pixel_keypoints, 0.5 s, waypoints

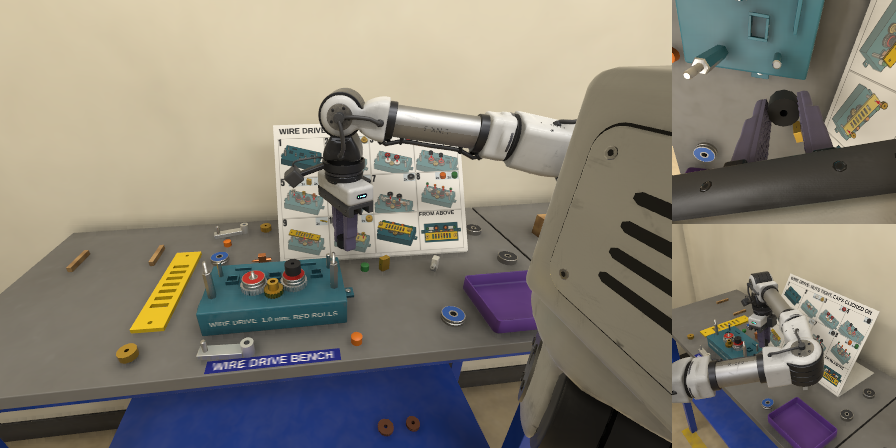R 16 28 602, 2 88 47, -48 -41 78, 26. Base. Camera 412, -1 -88 -47

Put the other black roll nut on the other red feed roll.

R453423447464522478454519429 B500500500
